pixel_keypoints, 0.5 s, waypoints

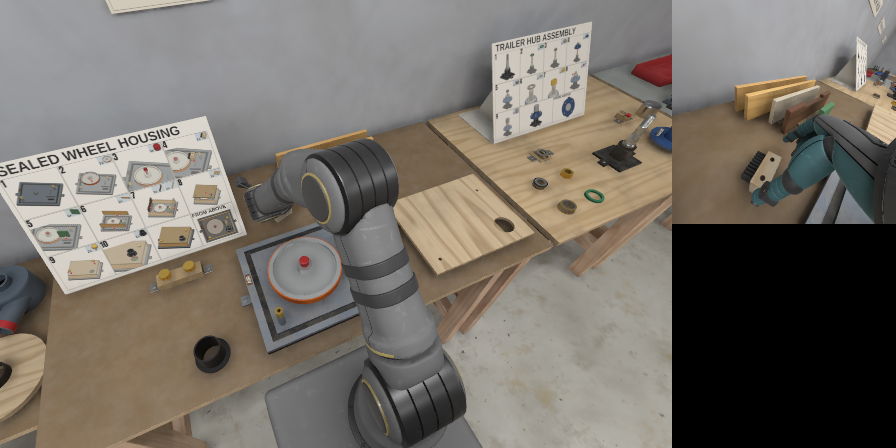R -139 -58 845, -35 27 89, 71 -55 45, 50, tips 13 -5 104, 13 80 106, 6 36 62. Base. Camera 1484, 0 -63 -78

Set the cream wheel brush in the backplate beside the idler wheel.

R456453545436486542454468537t500505500i500501499m500500500 B500500500
